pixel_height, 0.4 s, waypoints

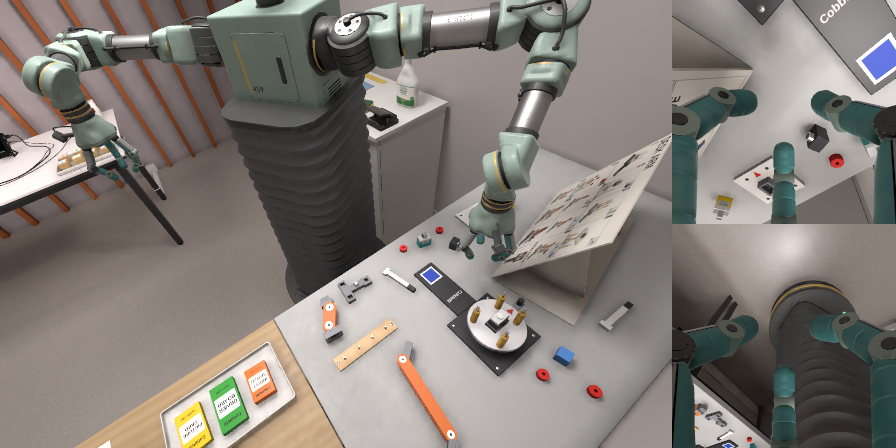R -643 410 674, 0 100 0, 46 0 89, 44, tips 0 -30 146, 26 15 146, -26 15 146. L 267 618 454, 1 100 -1, -95 1 -31, 46, tips 0 31 147, 27 -15 147, -27 -16 146. Base. Camera 725, -10 72 69, 99 14 0

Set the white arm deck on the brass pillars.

R123168314500500500501t500499500i500500500m500500500 L480205082501535502500t500500500i500500500m500500500 B500500500
